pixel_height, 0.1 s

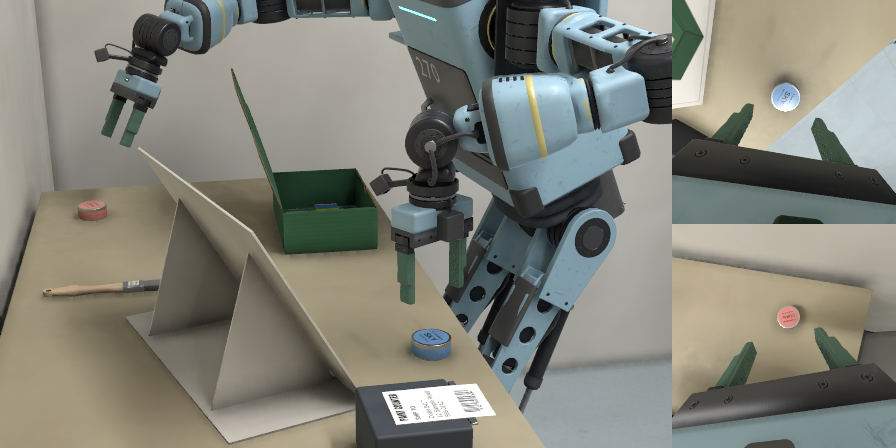R -431 514 2005, -39 88 -25, -56 -1 83, 82. L 125 568 1359, 1 100 -3, 78 1 63, 82. Base. Camera 671, 0 33 94, 100 1 0

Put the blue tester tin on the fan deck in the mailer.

R105162103498506504500 L432285103 B500500500
